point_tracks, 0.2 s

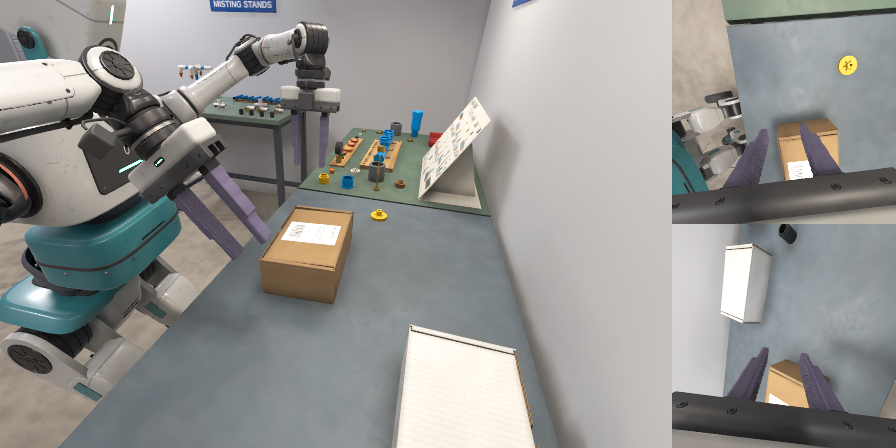R -130 25 463, 57 76 32, -80 41 43, 50. L -64 -157 780, -5 90 44, 98 12 -15, 50. Base. Camera 1255, 3 -86 -52
0: (187.7, 174.1, 0.424)
1: (263.1, 230.7, 0.448)
2: (230.9, 249.2, 0.478)
10: (309.5, 108.1, 0.727)
11: (322.9, 160.8, 0.775)
12: (295.3, 158.1, 0.785)
base: (0.000, 0.000, 0.000)

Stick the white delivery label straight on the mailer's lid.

done
